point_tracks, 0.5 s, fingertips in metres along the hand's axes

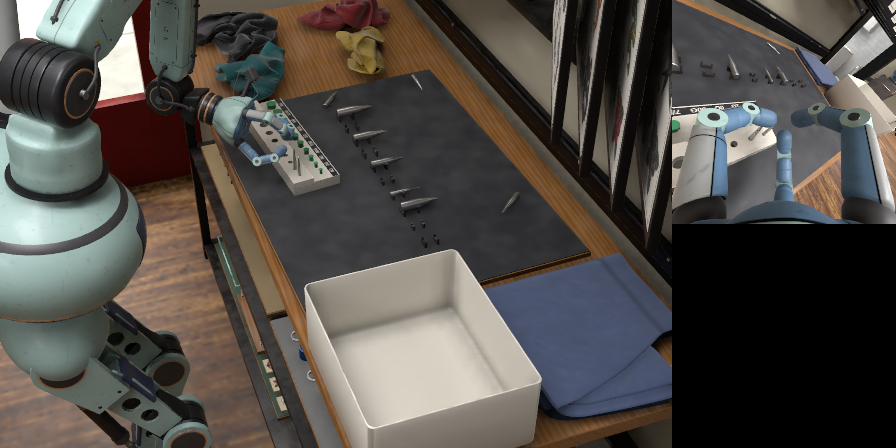R -87 -154 1872, 91 39 -11, -32 53 -78, 19, tips 0 -18 132, 15 9 132, -15 9 133. Base. Camera 1151, -3 -78 -62
0: (231.1, 116.8, 1.885)
1: (292.4, 136.1, 1.887)
2: (285.0, 145.8, 1.856)
3 thumb: (0.000, -0.018, 0.132)
4 index: (0.015, 0.009, 0.132)
5 middle: (-0.015, 0.009, 0.133)
base: (0.000, 0.000, 0.000)

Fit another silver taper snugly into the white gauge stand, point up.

0: (248.5, 102.7, 1.838)
1: (302.0, 138.1, 1.876)
2: (297.1, 147.3, 1.843)
